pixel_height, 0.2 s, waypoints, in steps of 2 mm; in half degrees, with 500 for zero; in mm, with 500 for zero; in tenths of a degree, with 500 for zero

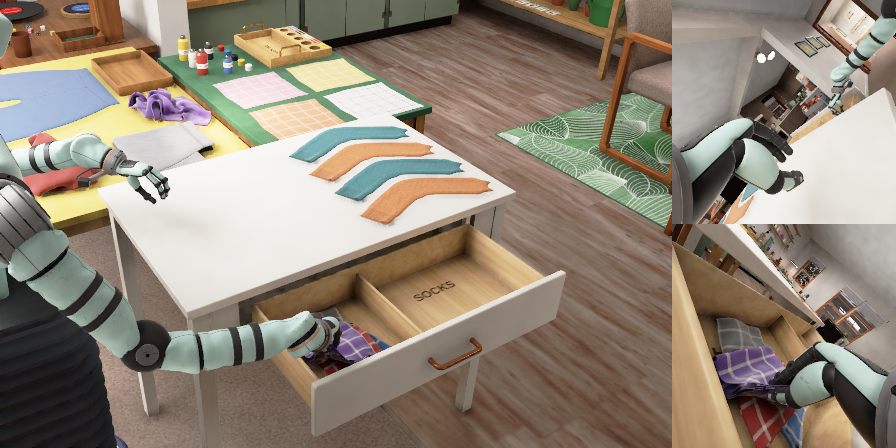R 7 1079 1161, 12 97 21, 48 -24 84, 0, tips 13 29 106, 20 40 105, 4 43 106. L -405 900 1475, 55 82 -16, -79 57 24, 22, tips 13 -22 104, 18 -56 105, 4 -56 105. Base. Camera 1853, 1 55 84, 100 -2 0

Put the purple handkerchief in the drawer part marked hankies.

R328351383493500504501t502522492i496489495m499493496 L157196477500500500500t500500500i500500500
